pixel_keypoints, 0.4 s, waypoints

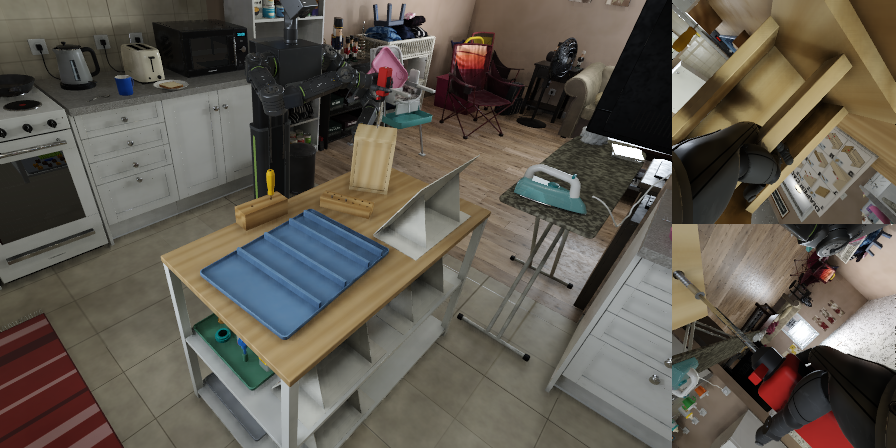R 223 -550 1562, 90 34 -28, 41 -40 82, 30, tips 12 -1 106, 22 45 100, 4 38 100, -12 39 99, -24 48 90. L 221 -305 1714, 89 32 -33, 46 -57 68, 0, tips 16 -64 75, 20 -49 101, 5 -30 74, -9 -20 59, -24 -89 85. Base. Camera 1646, 7 -82 -57

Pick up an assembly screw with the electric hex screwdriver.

R527287500552299504554298497t498524502i494486493m501494495r503492495l504493497 L524387500549395500547398500t507488476i497514495m500505490r500503494l500500500 B500500500
